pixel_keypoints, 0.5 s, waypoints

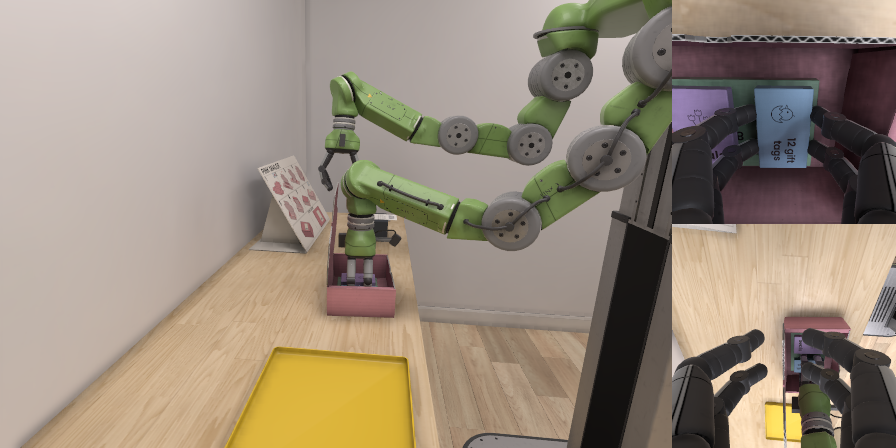R 9 -101 1064, -8 99 12, 100 8 -2, 33, tips 18 -25 147, 18 24 146, -18 25 147, -18 -25 147. L 53 152 915, -1 97 26, -6 26 -96, 45, tips 18 29 146, 18 -31 146, -18 -31 146, -18 30 146. Base. Camera 418, 1 -96 -26

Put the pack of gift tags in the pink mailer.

R506374499493441499510443499i500500500m500500500r500500500 L523523498522604506522591490t500492498i500511498m500510498r500490498 B500500500
